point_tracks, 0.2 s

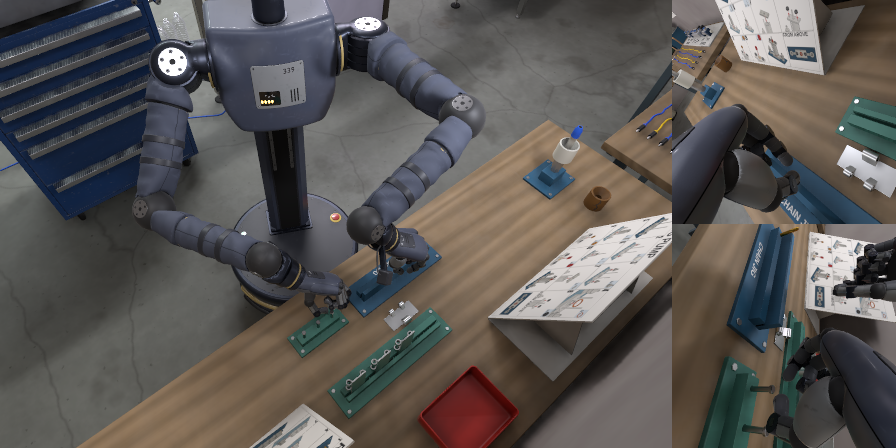R -6 203 1062, 25 87 42, 93 -34 15, 7, tips 18 31 106, 18 62 108, 6 44 74, -10 41 66, -22 39 60. L 159 104 1051, -1 52 85, -99 12 -9, 0, tips 16 -35 123, 16 -56 123, 6 -44 73, -10 -40 65, -21 -39 58. Camera 1051, 1 -57 -82
0: (318.5, 267.9, 1.011)
1: (326.9, 313.6, 1.060)
2: (337.8, 309.3, 1.064)
3: (0.018, 0.031, 0.106)
4: (0.018, 0.062, 0.108)
5: (0.006, 0.044, 0.074)
6: (-0.010, 0.041, 0.066)
7: (-0.022, 0.039, 0.060)
10: (413.6, 243.3, 0.948)
11: (400.8, 269.4, 1.050)
12: (409.4, 268.2, 1.052)
13: (0.016, -0.035, 0.123)
14: (0.016, -0.056, 0.123)
15: (0.006, -0.044, 0.073)
16: (-0.010, -0.040, 0.065)
17: (-0.021, -0.039, 0.058)

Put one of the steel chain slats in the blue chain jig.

0: (318.5, 267.7, 1.011)
1: (326.8, 313.5, 1.059)
2: (338.0, 309.1, 1.063)
5: (0.005, 0.044, 0.074)
10: (411.6, 251.6, 0.941)
11: (397.4, 277.1, 1.042)
12: (406.9, 274.2, 1.047)
13: (0.015, -0.031, 0.125)
14: (0.015, -0.063, 0.125)
15: (0.006, -0.044, 0.075)
16: (-0.010, -0.040, 0.066)
17: (-0.021, -0.039, 0.059)
